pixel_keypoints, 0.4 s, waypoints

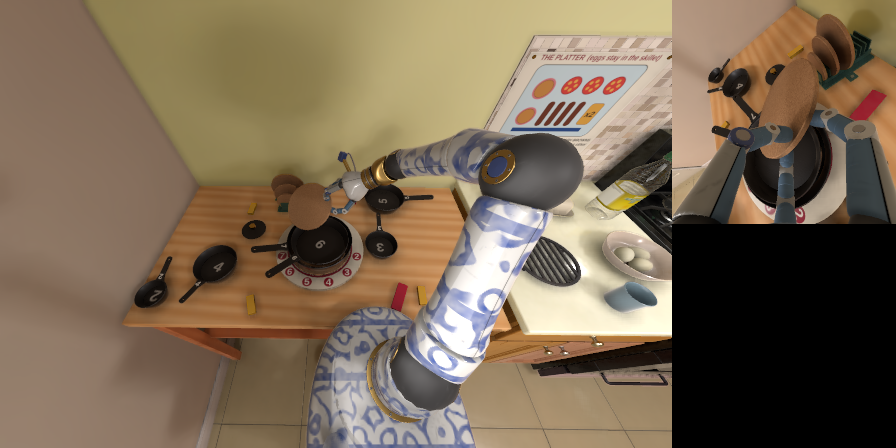R -32 -81 717, -79 29 55, 59 11 80, 34, tips 0 3 138, 30 21 146, -29 21 146. Base. Head 0 52. Camera 708, 0 -62 -78

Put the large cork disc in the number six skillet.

R529463482493482489502490472t500506496i499492500m500491500 B500500500
